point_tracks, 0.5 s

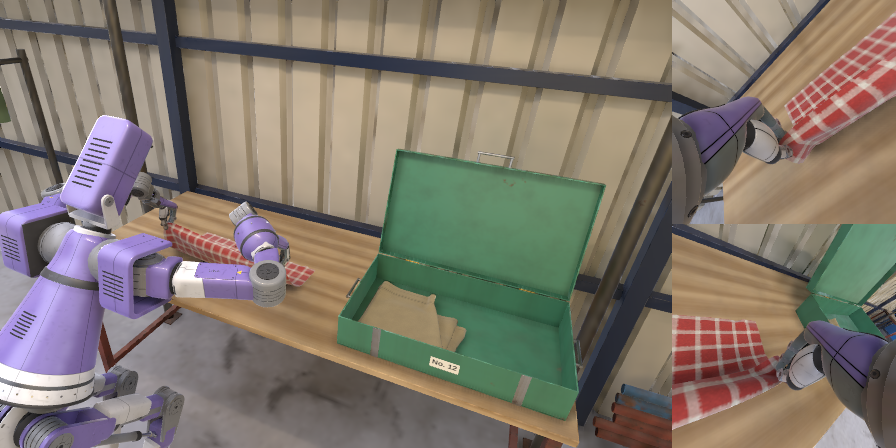R -203 134 1431, -7 89 45, 93 -10 34, 0, tips 16 45 122, 21 54 124, 4 54 124, -12 51 122. L -645 8 1619, -18 88 45, -48 32 -82, 0, tips 15 -41 124, 21 -54 126, 5 -51 125, -13 -46 122. Base. Camera 947, 4 -87 -48
0: (275.3, 231.2, 1.377)
1: (272.1, 262.9, 1.427)
2: (277.9, 262.1, 1.434)
3: (0.016, 0.045, 0.122)
4: (0.021, 0.054, 0.124)
5: (0.004, 0.054, 0.124)
6: (-0.012, 0.051, 0.122)
10: (166.4, 196.8, 1.565)
11: (164.4, 226.0, 1.611)
12: (168.6, 224.3, 1.627)
13: (0.015, -0.041, 0.124)
14: (0.021, -0.054, 0.126)
15: (0.005, -0.051, 0.125)
16: (-0.013, -0.046, 0.122)
base: (0.000, 0.000, 0.000)

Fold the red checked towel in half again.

0: (282.9, 224.3, 1.403)
1: (279.4, 255.7, 1.453)
2: (285.1, 255.1, 1.459)
3: (0.017, 0.051, 0.119)
4: (0.020, 0.049, 0.123)
5: (0.004, 0.052, 0.123)
6: (-0.012, 0.052, 0.122)
10: (178.0, 190.1, 1.602)
11: (174.7, 219.0, 1.644)
12: (178.8, 217.6, 1.661)
13: (0.016, -0.056, 0.119)
14: (0.020, -0.043, 0.122)
15: (0.004, -0.047, 0.123)
